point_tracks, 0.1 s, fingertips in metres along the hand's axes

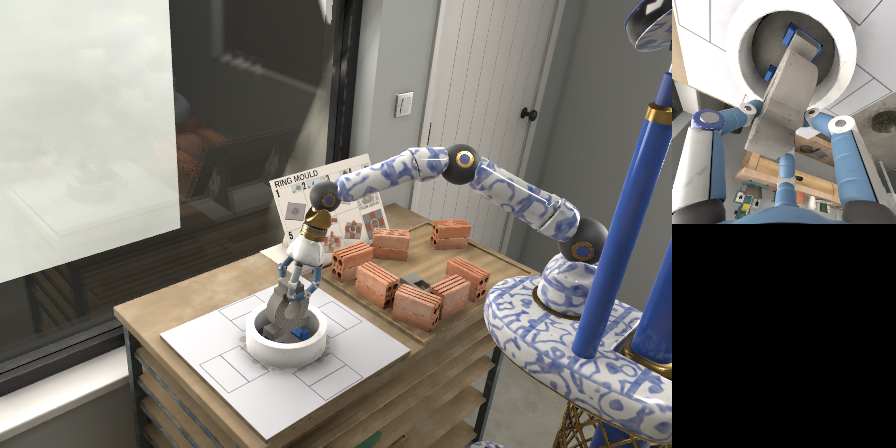R -104 168 1434, -32 92 22, 68 39 -62, 28, tips 0 -34 147, 11 11 143, -11 12 143. Base. Camera 984, 7 -88 -46
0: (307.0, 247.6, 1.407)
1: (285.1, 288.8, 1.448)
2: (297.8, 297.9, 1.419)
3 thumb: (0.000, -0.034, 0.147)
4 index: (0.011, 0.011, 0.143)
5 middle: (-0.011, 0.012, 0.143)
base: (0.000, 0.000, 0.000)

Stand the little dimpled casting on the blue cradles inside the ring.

0: (306.7, 251.3, 1.412)
1: (287.1, 293.6, 1.449)
2: (295.5, 299.8, 1.429)
3 thumb: (0.000, 0.003, 0.128)
4 index: (0.011, -0.013, 0.135)
5 middle: (-0.011, -0.012, 0.135)
